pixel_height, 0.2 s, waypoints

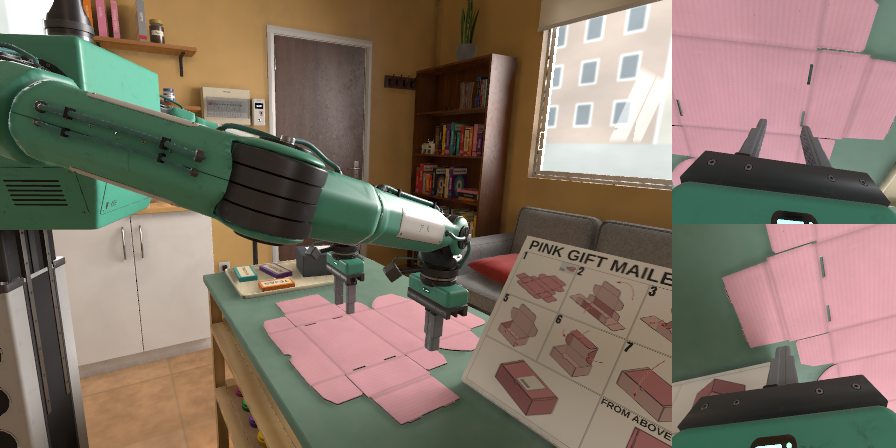R 182 362 658, -2 100 -1, -43 0 90, 0. L 24 384 880, 1 100 0, -43 0 90, 50. Base. Camera 436, 0 21 98, 100 -1 0

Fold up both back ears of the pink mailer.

R432341073500500500500 L343288065500500501460 B500500500
